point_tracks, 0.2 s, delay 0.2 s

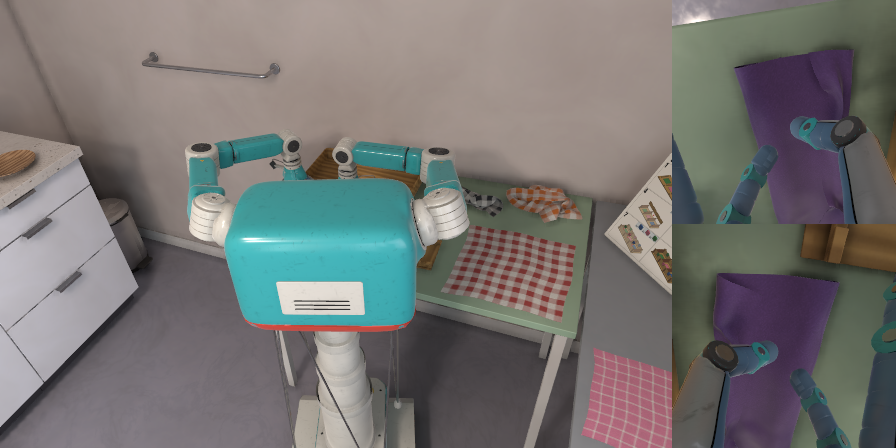R 50 -57 1705, 9 78 62, -86 38 -35, 18, tips 0 -15 123, 90 0 114, 0 16 123, -96 0 108. L -131 -96 1773, 9 78 62, -22 -59 78, 18, tips 0 16 123, 96 0 108, 0 -16 123, -93 0 111. Base. Camera 1095, -9 -78 -62
0: (347.3, 175.8, 1.630)
1: (354.9, 203.9, 1.711)
2: (345.3, 208.0, 1.698)
3: (0.000, -0.015, 0.123)
4: (0.090, 0.000, 0.114)
5: (0.000, 0.016, 0.123)
6: (-0.096, 0.000, 0.108)
10: (292.2, 165.8, 1.699)
11: (296.4, 192.2, 1.788)
12: (298.2, 198.2, 1.759)
13: (0.000, 0.016, 0.123)
14: (0.096, 0.000, 0.108)
15: (0.000, -0.016, 0.123)
16: (-0.093, 0.000, 0.111)
base: (0.000, 0.000, 0.000)

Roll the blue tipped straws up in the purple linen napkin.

0: (346.1, 177.0, 1.625)
1: (354.4, 205.4, 1.704)
2: (344.0, 208.8, 1.695)
3: (0.000, -0.016, 0.123)
4: (0.094, 0.000, 0.110)
6: (-0.097, 0.000, 0.109)
10: (290.9, 167.2, 1.692)
11: (294.5, 193.8, 1.781)
12: (297.7, 199.5, 1.752)
16: (-0.096, 0.000, 0.108)
